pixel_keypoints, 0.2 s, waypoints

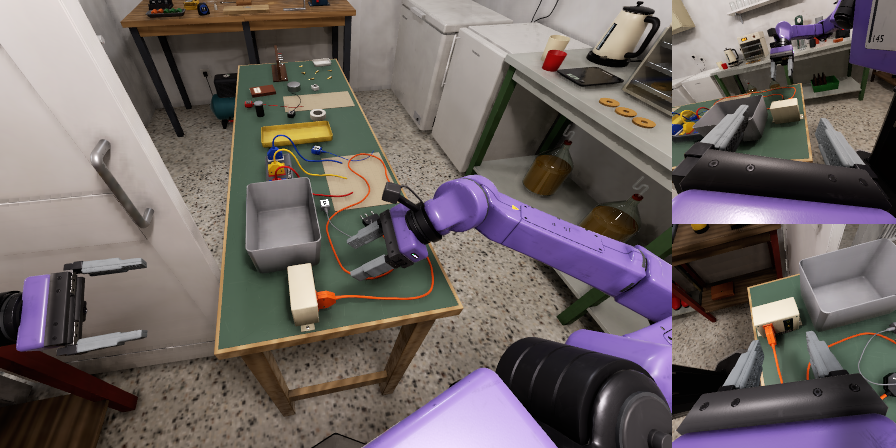R 41 62 552, -76 45 47, -7 -77 64, 61. L -299 111 440, 94 -10 32, 20 93 -30, 94. Base. Camera 592, 0 -67 -74

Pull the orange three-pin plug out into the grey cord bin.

R568525519522604514513549515 L198633500
